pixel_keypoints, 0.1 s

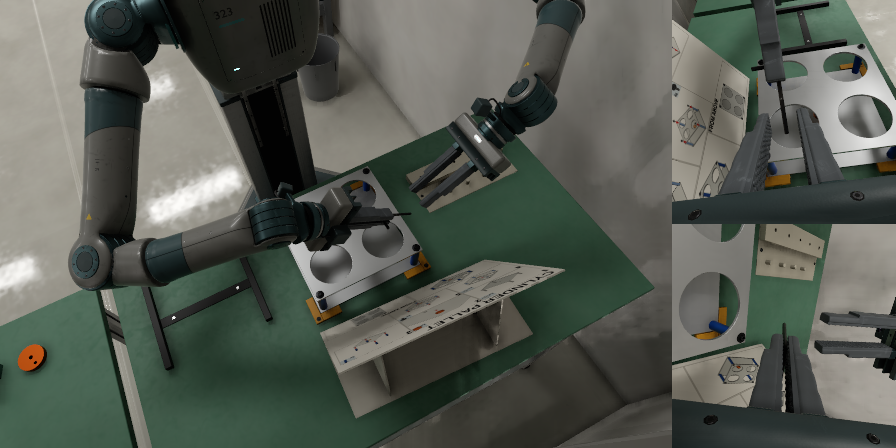R 96 -15 918, 77 -5 64, 47 -63 -61, 4. L 173 -60 925, -68 62 40, -43 -77 46, 29. Base. Camera 1013, -7 -48 -87

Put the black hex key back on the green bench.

R498485500542486497547477501 L629387500576435500588462500 B498500500
